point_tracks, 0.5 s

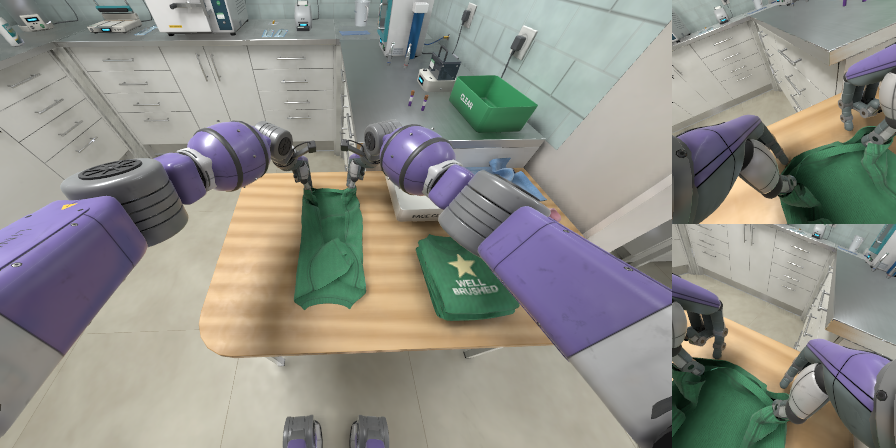R 42 -119 701, -23 74 63, -4 -65 76, 10, tips 15 29 124, 16 64 125, 6 44 73, -10 40 66. L -83 -113 698, 25 73 63, 3 65 -76, 9, tips 15 -29 125, 16 -64 126, 7 -43 74, -10 -40 66. Base. Head 0 52. Camera 1311, 0 -62 -78
0: (360.2, 148.4, 0.626)
1: (349.0, 187.4, 0.690)
2: (348.1, 182.4, 0.713)
3: (0.015, 0.029, 0.124)
4: (0.016, 0.064, 0.125)
5: (0.006, 0.044, 0.073)
6: (-0.010, 0.040, 0.066)
10: (294.6, 150.8, 0.622)
11: (308.2, 189.4, 0.687)
12: (308.7, 184.5, 0.710)
13: (0.015, -0.029, 0.125)
14: (0.016, -0.064, 0.126)
15: (0.007, -0.043, 0.074)
16: (-0.010, -0.040, 0.066)
base: (0.000, 0.000, 0.000)
head: (-0.002, 0.902)

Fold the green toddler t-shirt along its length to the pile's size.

0: (359.3, 144.5, 0.619)
1: (347.7, 182.8, 0.691)
2: (346.9, 177.0, 0.713)
3: (0.015, 0.028, 0.124)
4: (0.015, 0.066, 0.125)
5: (0.006, 0.044, 0.074)
10: (295.2, 146.6, 0.614)
11: (309.0, 184.6, 0.688)
12: (309.4, 178.7, 0.709)
13: (0.015, -0.028, 0.125)
14: (0.015, -0.065, 0.126)
15: (0.006, -0.044, 0.074)
16: (-0.010, -0.041, 0.065)
